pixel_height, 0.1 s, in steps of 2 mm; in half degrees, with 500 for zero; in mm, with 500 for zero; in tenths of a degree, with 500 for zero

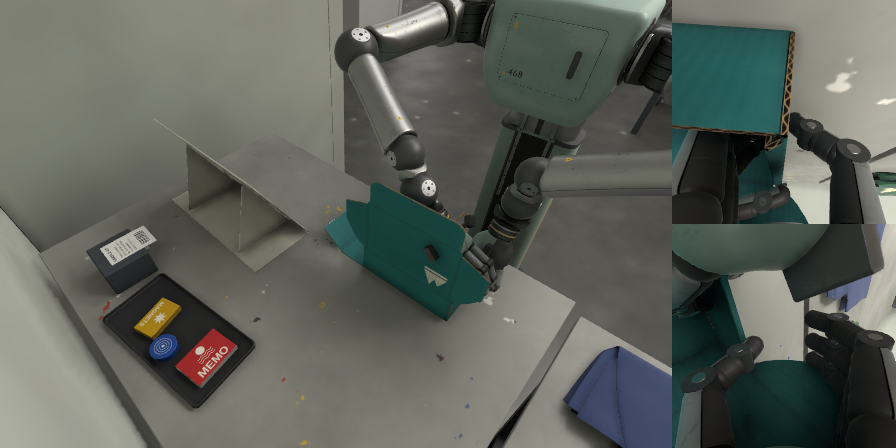R 265 670 470, 47 70 -53, 51 -71 -48, 40, tips 0 -29 145, 23 28 147, 0 28 146, -23 29 147. L 292 749 528, -34 90 -29, 71 4 -70, 4, tips 0 10 141, 23 -13 145, 0 -12 145, -23 -11 145. Base. Camera 1583, -2 71 71, 100 3 0

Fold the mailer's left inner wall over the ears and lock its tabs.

R468290451500500500501t500499500i500500500m500500500r500499500 L467288414501499500496t500484492i500504498m500511496r500513495 B500500500
